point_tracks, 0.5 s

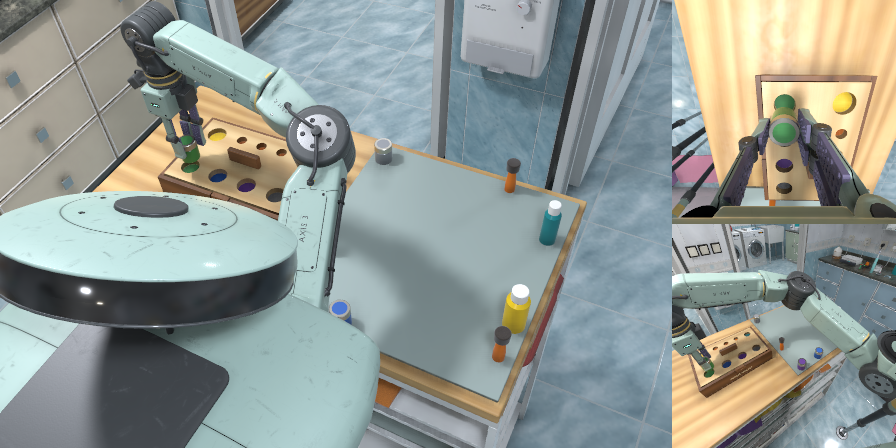R -284 -155 1306, 8 66 74, 46 -69 56, 34. Base. Camera 997, -8 -65 -75
0: (168.8, 90.2, 1.217)
1: (177.0, 150.2, 1.291)
2: (193.7, 132.4, 1.322)
base: (0.000, 0.000, 0.000)

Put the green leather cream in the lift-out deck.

0: (165.6, 93.1, 1.228)
1: (179.1, 146.4, 1.313)
2: (185.3, 139.7, 1.324)
